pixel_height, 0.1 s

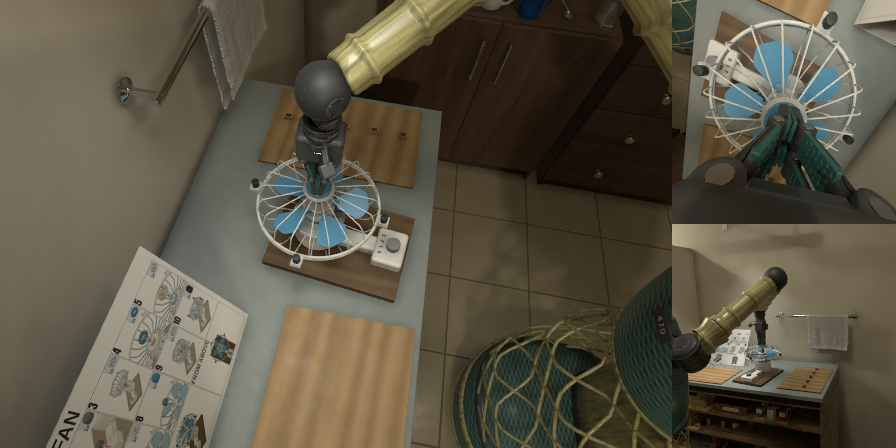R -5 711 512, -2 100 1, -99 -2 12, 0. Base. Camera 939, 3 86 50, 100 -4 0

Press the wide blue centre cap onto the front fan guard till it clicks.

R318180225500500499500 B500500500
